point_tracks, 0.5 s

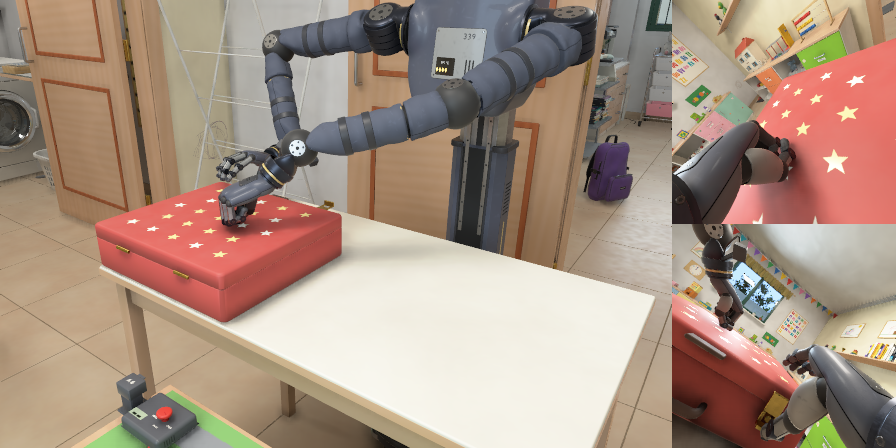R -239 -88 1353, -46 83 -31, -39 -50 -77, 90, tips 14 -7 124, 21 98 126, 4 98 126, -13 98 121, -28 99 105. L -207 17 1122, -17 92 36, 97 8 24, 0, tips 34 -67 99, 20 -42 63, 6 -40 64, -10 -38 59, -22 -37 55. Base. Camera 533, 0 -92 -38
0: (262.3, 149.0, 1.390)
1: (249.6, 199.4, 1.395)
2: (226.0, 174.8, 1.310)
3: (0.014, -0.007, 0.124)
4: (0.021, 0.098, 0.126)
5: (0.004, 0.098, 0.126)
6: (-0.013, 0.098, 0.121)
7: (-0.028, 0.099, 0.105)
10: (240.3, 175.6, 1.079)
11: (239.2, 231.6, 1.124)
12: (229.3, 230.9, 1.120)
13: (0.034, -0.067, 0.099)
14: (0.020, -0.042, 0.063)
15: (0.006, -0.040, 0.064)
16: (-0.010, -0.038, 0.059)
17: (-0.022, -0.037, 0.055)
base: (0.000, 0.000, 0.000)

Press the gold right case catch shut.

0: (259.2, 151.4, 1.386)
1: (244.9, 200.5, 1.385)
2: (223.9, 178.6, 1.311)
3: (0.016, 0.002, 0.125)
10: (239.7, 182.6, 1.085)
11: (239.4, 238.3, 1.130)
12: (229.6, 237.7, 1.125)
13: (0.033, -0.063, 0.104)
15: (0.005, -0.039, 0.064)
